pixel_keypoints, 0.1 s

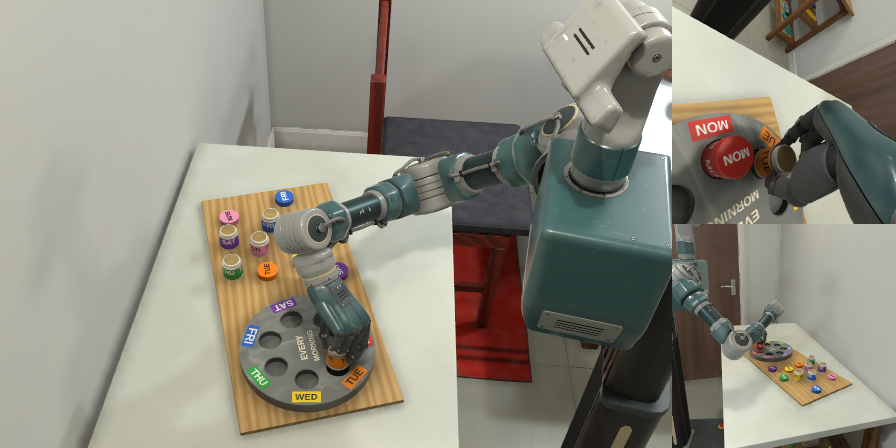R 7 213 1276, -17 83 53, 80 43 -42, 21, tips 15 21 124, 15 69 126, 7 45 62, -10 42 57, -22 41 51. Base. Camera 1110, 1 -72 -69

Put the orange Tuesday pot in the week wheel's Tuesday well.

R511611490496682495509693500t501510498i501491498m500500500r499501499l500500500 B500500500
